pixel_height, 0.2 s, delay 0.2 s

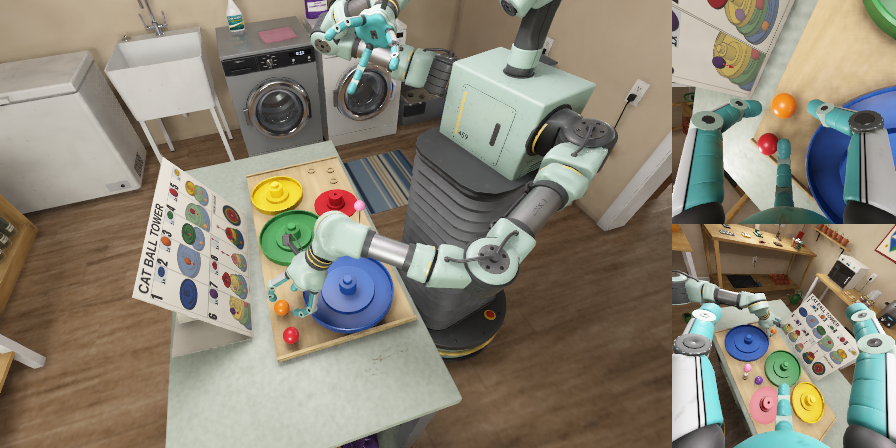R 33 295 724, -42 36 -84, -86 15 49, 142, tips 0 -82 147, 71 41 147, -71 41 147. L -146 690 390, -52 85 -11, 23 27 94, 58, tips 0 38 146, 32 -19 146, -32 -18 146. Camera 759, -4 74 67, 100 5 0

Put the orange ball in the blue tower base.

R357063464 L282306036500500500489t500494501i495503500m505503500
